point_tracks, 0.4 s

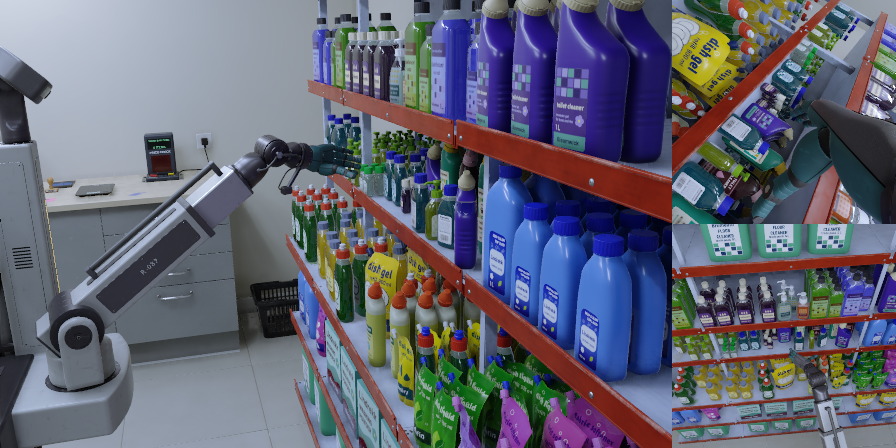R 51 -127 1691, 96 25 -8, 12 -16 98, 93, tips 15 -24 115, 21 119 109, 4 121 113, -13 120 111, -29 116 86. Base. Camera 832, -4 -96 -27
0: (309.4, 161.1, 1.701)
1: (353.0, 174.5, 1.636)
2: (357.3, 170.8, 1.747)
3: (0.015, -0.024, 0.115)
4: (0.021, 0.119, 0.109)
5: (0.004, 0.121, 0.113)
6: (-0.013, 0.120, 0.111)
7: (-0.029, 0.116, 0.086)
base: (0.000, 0.000, 0.000)

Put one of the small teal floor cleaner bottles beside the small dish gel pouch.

0: (317.9, 162.5, 1.699)
1: (363.8, 176.4, 1.643)
2: (364.1, 171.8, 1.755)
3: (0.015, -0.019, 0.118)
4: (0.021, 0.110, 0.116)
5: (0.004, 0.112, 0.119)
6: (-0.012, 0.111, 0.116)
7: (-0.028, 0.109, 0.094)
